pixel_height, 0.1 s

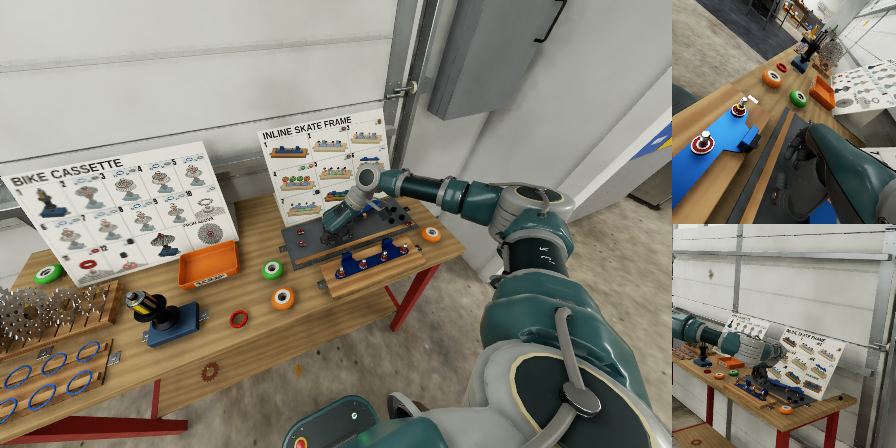R 4 547 418, 0 100 -1, -92 0 -39, 10, tips 18 29 107, 17 65 108, 7 43 74, -10 40 66, -21 39 60. Base. Head -23 48. Camera 566, 0 74 67, 100 0 0

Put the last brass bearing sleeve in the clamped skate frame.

R338238028500500500501t500500500i500500500m500500500r500500499l500500500 B500500500 E501500
